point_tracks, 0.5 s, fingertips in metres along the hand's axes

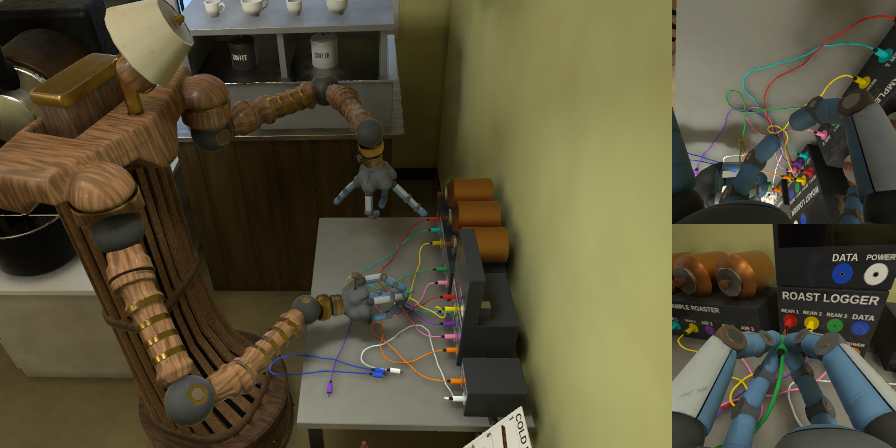R 190 205 1585, 97 -12 21, 13 99 -5, 8, tips 0 -17 179, 13 1 179, 0 10 178, -13 1 178. L 138 -40 1746, 15 79 60, 41 -60 69, 24, tips 0 22 163, 146 0 157, 0 -22 163, -146 0 158. Base. Camera 1328, -5 -77 -64
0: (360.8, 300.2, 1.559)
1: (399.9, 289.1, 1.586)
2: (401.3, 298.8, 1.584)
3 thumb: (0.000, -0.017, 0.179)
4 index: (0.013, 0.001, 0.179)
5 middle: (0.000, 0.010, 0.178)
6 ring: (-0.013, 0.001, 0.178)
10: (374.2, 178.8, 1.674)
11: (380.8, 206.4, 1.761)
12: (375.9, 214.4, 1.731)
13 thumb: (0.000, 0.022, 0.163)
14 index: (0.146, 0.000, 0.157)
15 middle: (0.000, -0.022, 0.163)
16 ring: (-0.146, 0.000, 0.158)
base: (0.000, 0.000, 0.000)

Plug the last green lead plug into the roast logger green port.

0: (380.5, 309.5, 1.535)
1: (422.4, 312.2, 1.548)
2: (421.4, 319.3, 1.546)
3 thumb: (0.000, -0.003, 0.170)
4 index: (-0.010, 0.000, 0.164)
5 middle: (0.000, -0.011, 0.164)
6 ring: (0.008, 0.000, 0.165)
10: (367.8, 183.3, 1.682)
11: (374.9, 212.3, 1.763)
12: (363.9, 217.6, 1.744)
15 middle: (0.000, -0.021, 0.164)
